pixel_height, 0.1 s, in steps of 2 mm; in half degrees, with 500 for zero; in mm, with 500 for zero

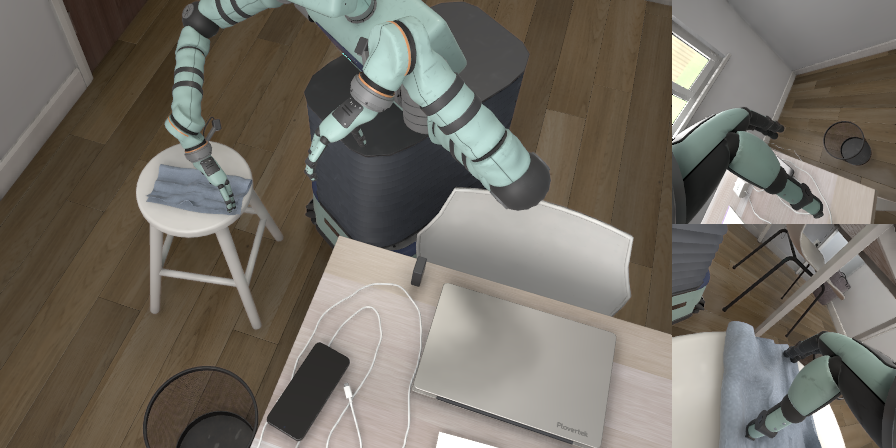R -281 1384 1013, 0 100 -1, 59 -1 -81, 81, tips 12 -9 103, 17 87 105, 3 90 105. L 1 837 684, 0 100 0, 81 0 59, 81, tips 13 10 103, 18 -89 104, 3 -90 105. Camera 1846, 0 83 55, 100 0 0

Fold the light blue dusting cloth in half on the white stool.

R221193230500500500500t500499500i500502499m500503500 L336155505
